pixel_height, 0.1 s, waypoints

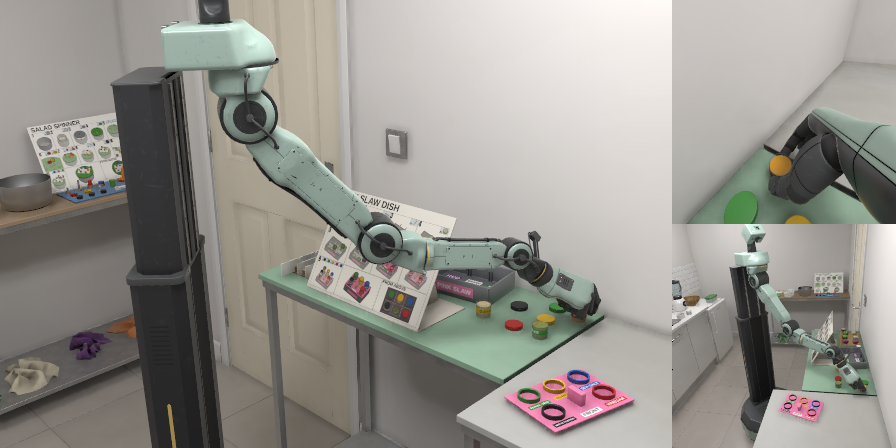R 580 854 1737, 31 82 48, 84 0 -54, 21, tips 19 28 149, 20 83 150, 8 53 76, -13 50 67. Base. Camera 891, -1 33 94, 100 4 0

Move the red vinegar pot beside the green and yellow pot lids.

R578307037500499500501t500499500i500499500m500500500r500500500 B500500500
